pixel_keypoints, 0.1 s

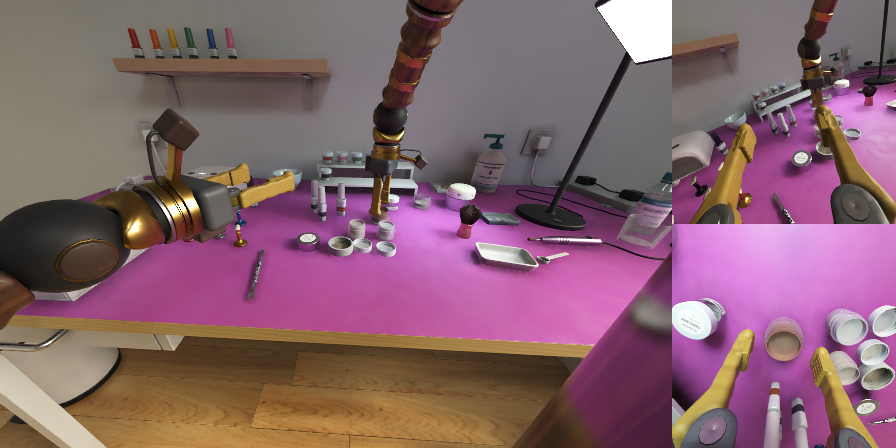R 118 -54 595, -1 89 46, -46 40 -79, 71. L -113 -69 341, 47 -41 78, 88 23 -41, 76. Camera 283, 1 -88 -47

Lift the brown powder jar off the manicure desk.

R547417521547473519536491522 L347472499450438499403425499
